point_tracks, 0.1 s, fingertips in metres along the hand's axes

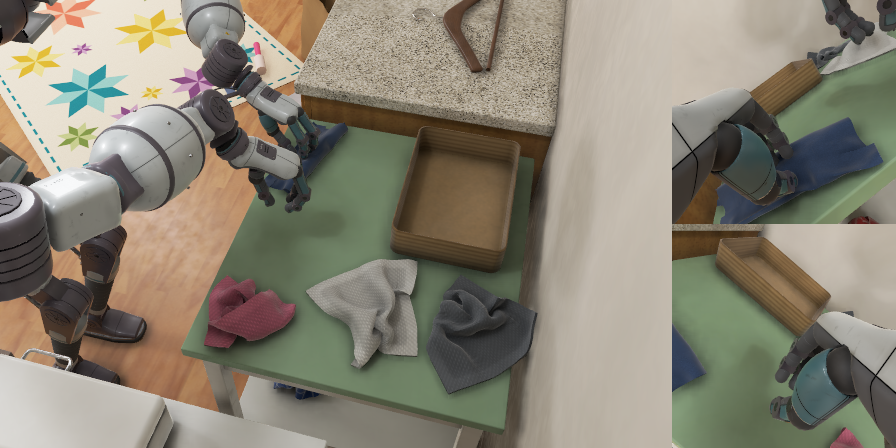R -113 -51 1324, 1 65 76, 100 4 -4, 21, tips 22 37 153, 30 78 155, 6 79 154. L -90 -172 1523, 34 73 59, -82 -8 57, 18, tips 21 -40 153, 30 -78 155, 5 -78 154. Camera 1079, -1 -65 -76
0: (274.4, 154.4, 1.233)
1: (268.8, 197.5, 1.325)
2: (288.9, 198.3, 1.323)
3 thumb: (0.022, 0.037, 0.153)
4 index: (0.030, 0.078, 0.155)
5 middle: (0.006, 0.079, 0.154)
10: (276.2, 105.3, 1.452)
11: (289.9, 148.7, 1.534)
12: (302.7, 148.9, 1.512)
13 thumb: (0.021, -0.040, 0.153)
14 index: (0.030, -0.078, 0.155)
15 middle: (0.005, -0.078, 0.154)

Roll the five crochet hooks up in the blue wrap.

0: (274.5, 154.4, 1.233)
1: (268.9, 197.5, 1.325)
2: (289.0, 198.3, 1.323)
4 index: (0.030, 0.079, 0.155)
10: (275.5, 105.7, 1.454)
11: (287.7, 149.0, 1.538)
12: (303.5, 149.3, 1.512)
13 thumb: (0.021, -0.035, 0.154)
14 index: (0.029, -0.084, 0.155)
15 middle: (0.005, -0.085, 0.155)
